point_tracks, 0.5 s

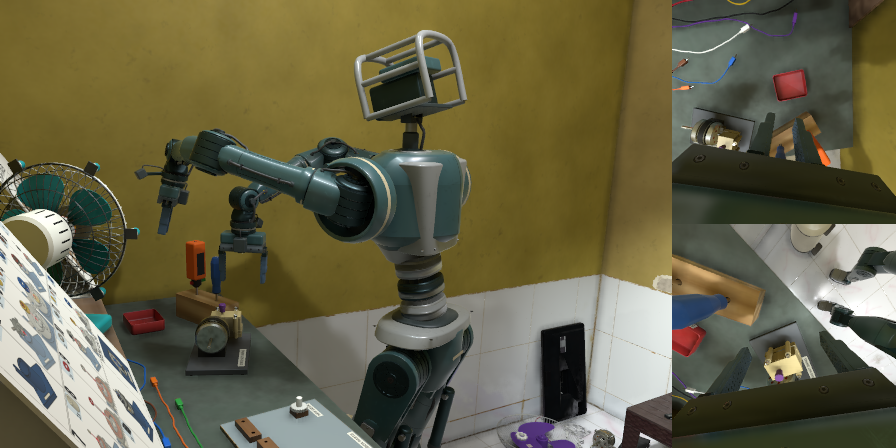R -245 140 1534, -4 98 19, 100 6 -6, 95. L -458 12 1547, -25 96 14, -13 -17 98, 26. Base. Camera 1440, 3 -98 -19
0: (242.5, 231.7, 1.511)
1: (220.4, 274.9, 1.538)
2: (263.5, 277.6, 1.531)
10: (171.7, 183.9, 1.530)
11: (163.8, 226.2, 1.569)
12: (161.0, 229.3, 1.524)
base: (0.000, 0.000, 0.000)

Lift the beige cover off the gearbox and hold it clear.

0: (242.4, 231.7, 1.511)
1: (220.3, 274.8, 1.538)
2: (263.4, 277.6, 1.530)
10: (171.8, 183.9, 1.530)
11: (163.8, 226.1, 1.569)
12: (161.0, 229.3, 1.524)
base: (0.007, 0.010, 0.094)
